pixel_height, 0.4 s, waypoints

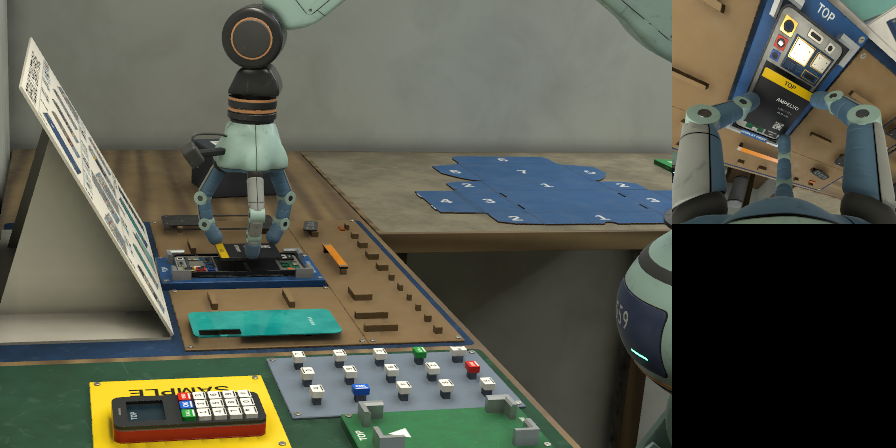R -89 392 1351, 0 100 -1, -23 1 97, 66, tips 0 -39 147, 36 21 147, -36 21 147. Base. Camera 435, 1 26 96, 100 -6 0

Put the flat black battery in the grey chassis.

R245240039501500498485t500506499i492495499m508495498
